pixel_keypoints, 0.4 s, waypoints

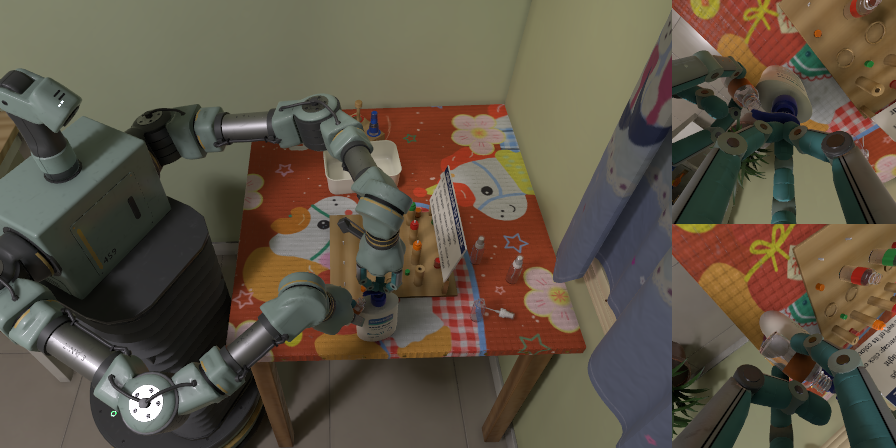R 22 185 1105, 33 25 91, 75 -65 -9, 29, tips 0 28 102, 18 5 151, -19 6 152. L 86 119 1074, 3 63 77, 20 -76 61, 0, tips 0 5 146, 5 -4 147, -6 -3 146. Base. Camera 1102, -3 -64 -77

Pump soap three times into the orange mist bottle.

R490625502504641501516626502t500500499i481497493m519496493 L544539510544576517540609500t500477484i471518476m528516476 B500500501
